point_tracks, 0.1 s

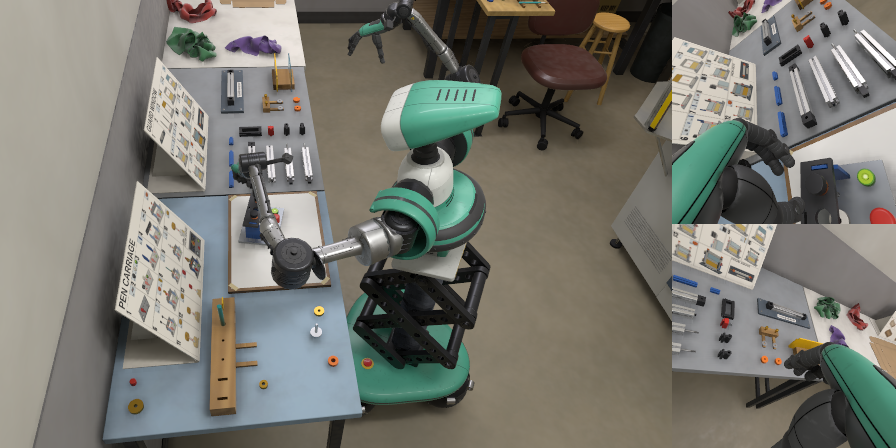R 105 -577 1851, -6 68 73, -92 -32 22, 96, tips 15 -12 123, 21 106 124, 4 106 125, -13 107 122, -28 104 102. L -254 -110 1645, -6 68 73, 33 71 -62, 31, tips 15 -24 124, 24 -70 125, 7 -69 125, -10 -40 66, -21 -39 60. Base. Camera 1286, 6 -68 -73
0: (369.1, 21.5, 1.764)
1: (381.3, 59.1, 1.839)
2: (349.7, 50.8, 1.864)
3: (0.015, -0.012, 0.123)
4: (0.021, 0.106, 0.124)
5: (0.004, 0.106, 0.125)
6: (-0.013, 0.107, 0.122)
7: (-0.028, 0.104, 0.102)
10: (249.7, 156.9, 1.557)
11: (253.9, 192.5, 1.629)
12: (250.0, 181.5, 1.661)
13: (0.015, -0.024, 0.124)
14: (0.024, -0.070, 0.125)
15: (0.007, -0.069, 0.125)
16: (-0.010, -0.040, 0.066)
17: (-0.021, -0.039, 0.060)
base: (0.000, 0.000, 0.000)

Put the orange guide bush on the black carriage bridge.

0: (369.3, 21.6, 1.764)
1: (381.5, 59.2, 1.838)
2: (349.9, 50.8, 1.864)
10: (249.9, 156.9, 1.556)
11: (254.1, 192.6, 1.629)
12: (250.1, 181.6, 1.660)
base: (-0.015, -0.007, 0.048)
